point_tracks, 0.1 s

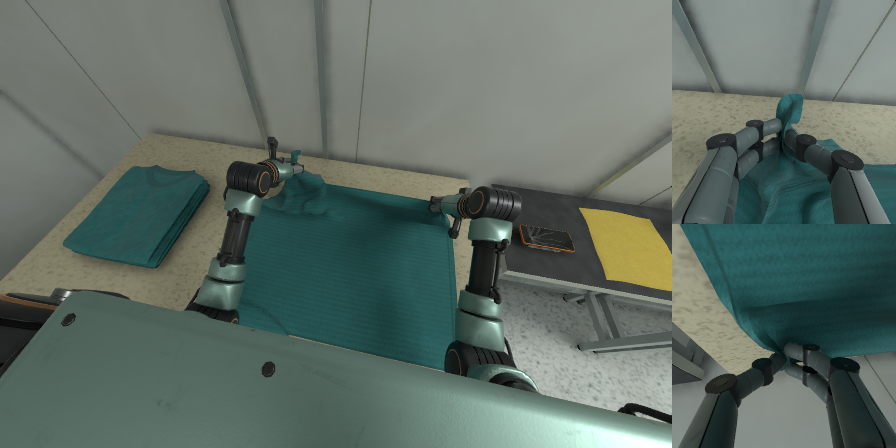R 312 -51 710, -1 -6 100, -98 -20 -3, 0, tips 0 -8 143, 12 8 145, -12 8 145. L -135 -180 722, 21 -36 91, 97 16 -16, 1, tips 0 8 142, 12 -11 145, -12 -10 145. Base. Head 12 57. Camera 648, 0 -54 -84
0: (461.1, 205.6, 0.590)
1: (442.6, 206.8, 0.710)
2: (436.1, 205.4, 0.710)
3: (0.000, -0.008, 0.143)
4: (0.012, 0.008, 0.145)
5: (-0.012, 0.008, 0.145)
10: (272.7, 170.1, 0.613)
11: (293.8, 164.4, 0.720)
12: (287.2, 163.6, 0.723)
13: (0.000, 0.008, 0.142)
14: (0.012, -0.011, 0.145)
15: (-0.012, -0.010, 0.145)
base: (0.000, 0.000, 0.000)
head: (0.202, 1.001)

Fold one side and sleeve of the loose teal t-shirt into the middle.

0: (460.9, 205.1, 0.591)
1: (442.4, 206.8, 0.711)
2: (435.9, 205.4, 0.711)
3: (0.000, 0.014, 0.130)
4: (0.012, -0.010, 0.136)
5: (-0.012, -0.010, 0.135)
10: (273.1, 169.2, 0.615)
11: (293.7, 164.0, 0.723)
12: (287.6, 163.2, 0.726)
13: (0.000, -0.013, 0.130)
14: (0.012, 0.009, 0.135)
15: (-0.012, 0.008, 0.136)
